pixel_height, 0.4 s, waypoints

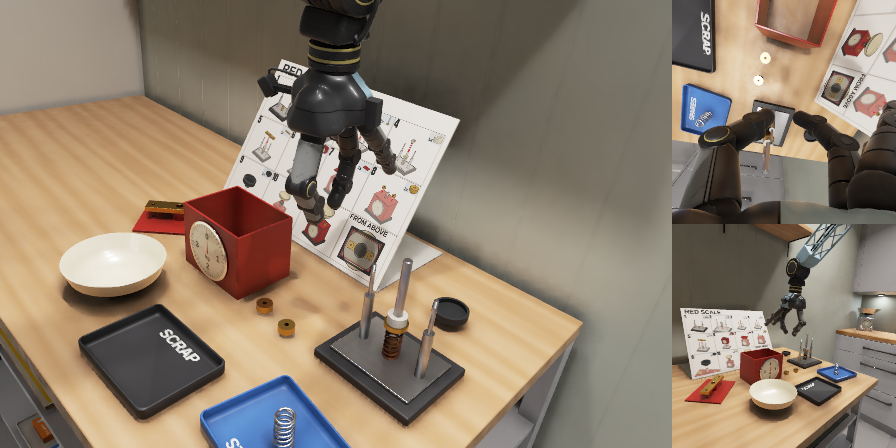R 17 322 638, 3 100 5, 52 -6 85, 24, tips 0 -25 176, 30 125 157, 0 22 178, -30 124 157. Camera 514, 5 49 87, 100 -9 0

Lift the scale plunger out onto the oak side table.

R414229213501525500501t500500500i500500500m500500500r500500500
